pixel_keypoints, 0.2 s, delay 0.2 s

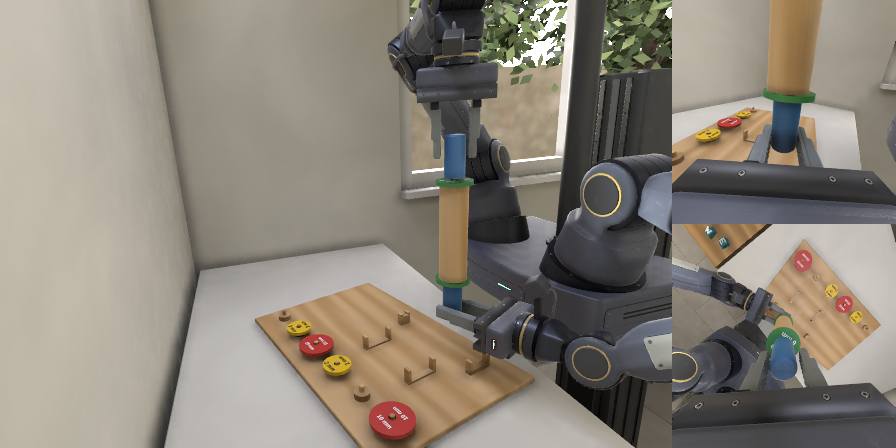R 183 -114 614, 6 96 28, -97 -1 24, 40. L 198 146 690, -68 -15 72, 73 -23 64, 31. Base. Camera 438, -7 -96 -27

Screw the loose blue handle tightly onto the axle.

R618264500632387499602389500 L681659500616620485609626514 B500500500
